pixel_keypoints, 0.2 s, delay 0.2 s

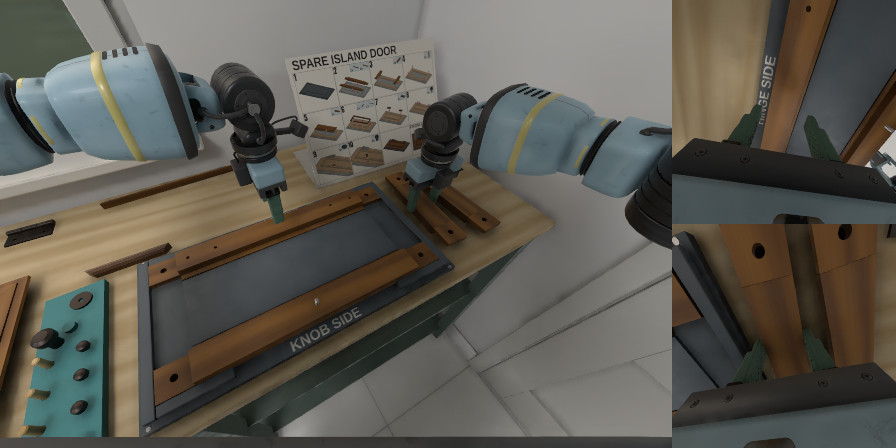R 206 -52 607, 1 66 75, 91 -32 26, 51. L -127 -36 503, 0 66 75, 48 66 -58, 60. Base. Head 0 49. Camera 445, 0 -66 -75

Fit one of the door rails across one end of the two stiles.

R595382408569460422591447422 L422393499 B500500500
